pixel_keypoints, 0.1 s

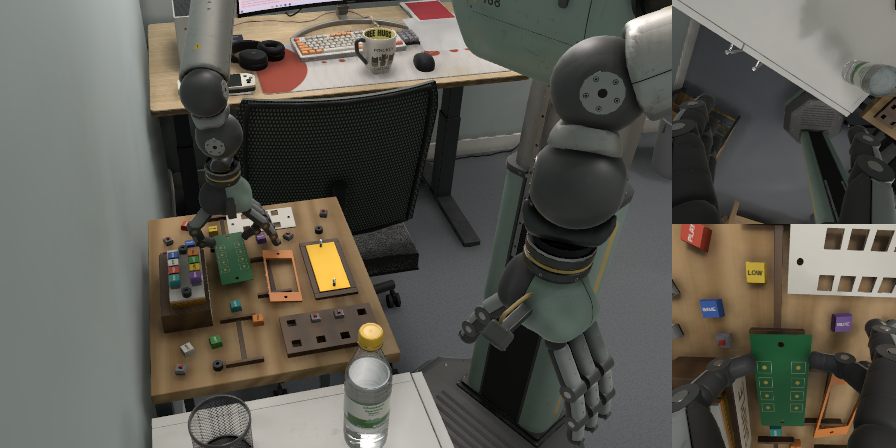R -197 32 1246, -2 76 65, 94 -20 27, 47, tips 0 -35 131, 23 83 143, 0 30 131, -23 82 143. L 196 152 689, -1 80 60, -65 -46 60, 126, tips 0 76 145, 23 -74 147, 0 -74 147, -23 -74 147. Camera 1629, 1 -80 -60

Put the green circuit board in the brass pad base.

R389446499380527500408518497t500504499i500500500m500494498r500500500 L711589500633660500750786500
